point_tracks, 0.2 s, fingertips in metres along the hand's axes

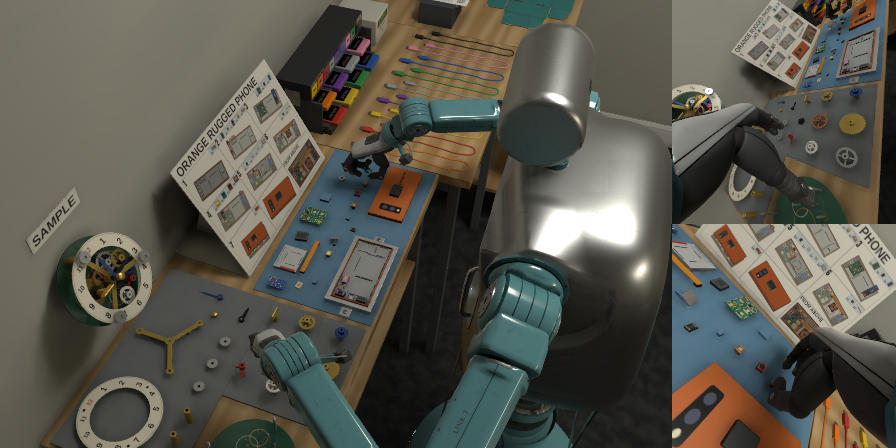R 72 -112 1759, 1 68 73, -96 -20 19, 7, tips 18 31 106, 18 63 108, 6 43 74. L -100 260 1264, 1 68 73, 50 63 -59, 96, tips 15 12 123, 21 -106 124, 4 -106 125. Base. Camera 1253, -1 -68 -73
0: (365.8, 138.4, 1.671)
1: (370.2, 177.5, 1.757)
2: (359.2, 175.4, 1.762)
3 thumb: (0.018, 0.031, 0.106)
4 index: (0.018, 0.063, 0.108)
5 middle: (0.006, 0.043, 0.074)
10: (271.8, 333.7, 1.176)
11: (292.7, 399.1, 1.230)
12: (262.3, 348.7, 1.299)
13 thumb: (0.015, 0.012, 0.123)
14 index: (0.021, -0.106, 0.124)
15 middle: (0.004, -0.106, 0.125)
base: (0.000, 0.000, 0.000)

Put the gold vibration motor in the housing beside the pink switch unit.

0: (366.2, 135.6, 1.678)
1: (370.2, 175.0, 1.763)
2: (359.3, 172.2, 1.770)
5 middle: (0.006, 0.044, 0.074)
10: (271.9, 333.6, 1.176)
11: (292.8, 399.0, 1.230)
12: (262.4, 348.7, 1.299)
